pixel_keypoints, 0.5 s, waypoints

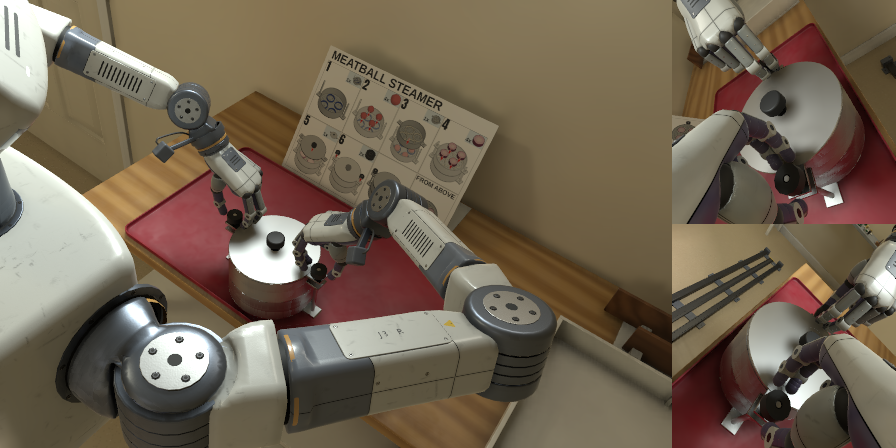R -30 78 1076, -12 69 71, -89 -40 23, 36, tips 15 21 124, 24 72 125, 6 73 125, -10 40 66, -22 39 59. L -190 -17 1146, -13 69 71, -89 -40 23, 36, tips 15 -21 124, 24 -72 125, 6 -73 125, -10 -40 66, -21 -39 60. Base. Camera 952, 12 -69 -71

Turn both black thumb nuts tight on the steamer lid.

R490494502499564512466564490t500500500i500500500m500500500r500500500l500500500 L400414499382485489416486509t500500500i500499500m500500500r500500500l500500500 B500500500
